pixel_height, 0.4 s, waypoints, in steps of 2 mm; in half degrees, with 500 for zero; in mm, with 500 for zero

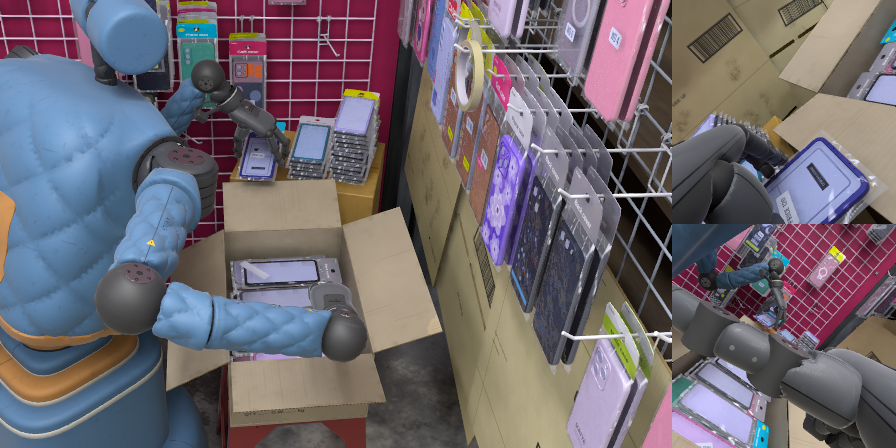R 28 950 983, -2 93 38, -6 -38 92, 43, tips 125 11 37, 28 100 125, 6 41 65, -13 37 59. L -118 981 1558, 7 99 14, -99 4 17, 86, tips 16 5 123, 28 -99 126, 6 -96 125, -14 -43 56. Camera 1684, 3 60 80, 100 -6 0

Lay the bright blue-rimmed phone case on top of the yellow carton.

R320323367500500500499t500500500i500500500m500500500r500500500 L258152352500500500485t501488502i501500500m499508500r500500500
